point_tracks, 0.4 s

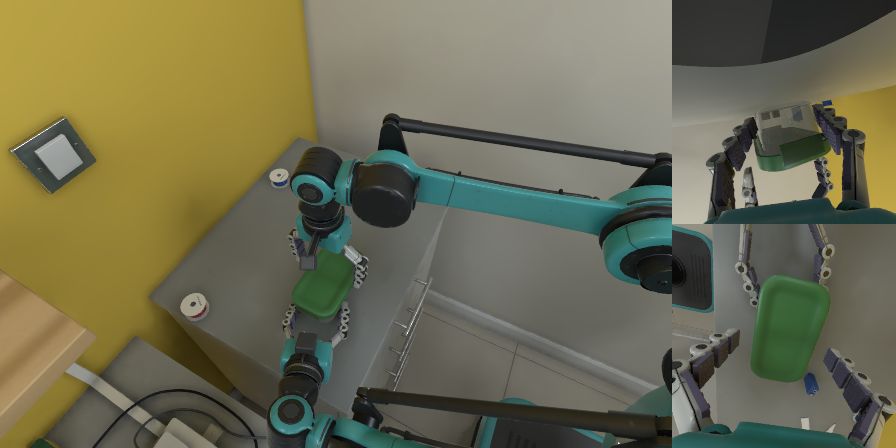R -13 92 739, 5 63 77, -87 -35 34, 116. L -32 170 763, 13 -48 86, -99 -7 12, 83. Camera 720, -5 -63 -78
0: (323.8, 232.5, 0.646)
1: (359.2, 283.4, 0.716)
2: (299.4, 256.6, 0.762)
10: (307.7, 352.2, 0.659)
11: (294.8, 303.9, 0.769)
12: (344.4, 308.6, 0.757)

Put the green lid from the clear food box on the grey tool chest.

0: (323.7, 232.5, 0.646)
1: (359.1, 283.4, 0.716)
2: (299.3, 256.7, 0.762)
10: (307.8, 352.2, 0.659)
11: (289.7, 303.4, 0.770)
12: (349.6, 309.1, 0.756)
